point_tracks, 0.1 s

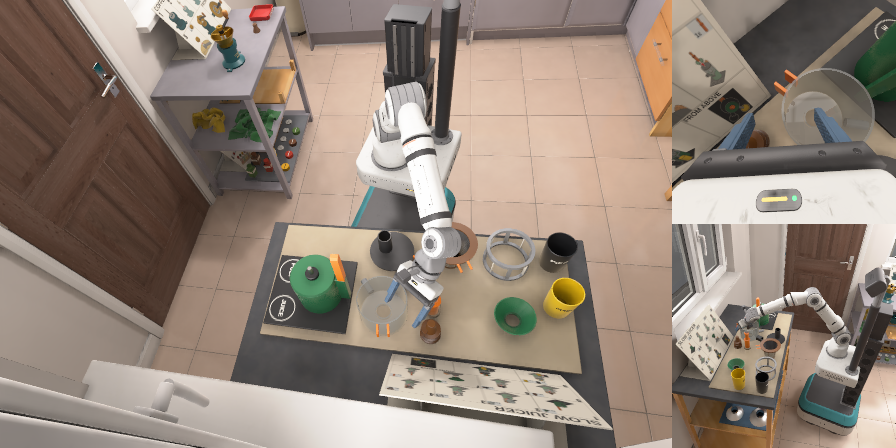R 172 222 1061, -31 80 51, -66 -57 49, 86. Camera 1153, -16 -53 -83
0: (421.3, 274.7, 1.000)
1: (417.3, 323.1, 1.035)
2: (386.9, 295.4, 1.087)

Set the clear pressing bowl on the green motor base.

0: (417.8, 282.1, 1.017)
1: (408.8, 324.7, 1.061)
2: (389.1, 306.4, 1.096)
